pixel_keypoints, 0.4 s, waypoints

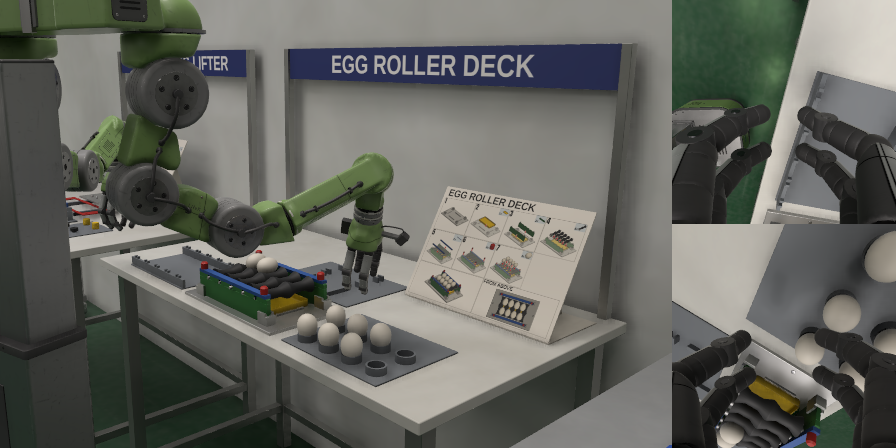R 54 115 1508, -7 85 52, -32 47 -82, 52, tips 18 -34 147, 18 34 147, -18 34 147, -18 -34 147. L -597 -1 1949, 0 97 23, 59 -18 79, 22, tips 18 18 147, 18 -19 147, -18 -19 147, -18 19 146. Base. Camera 1434, 0 -97 -23

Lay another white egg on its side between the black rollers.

R589565424572623428552641423t500500500i500501500m500501500r500500500 L283435500291496498281499501t500500500i500500500m500500500r500500500 B500500500
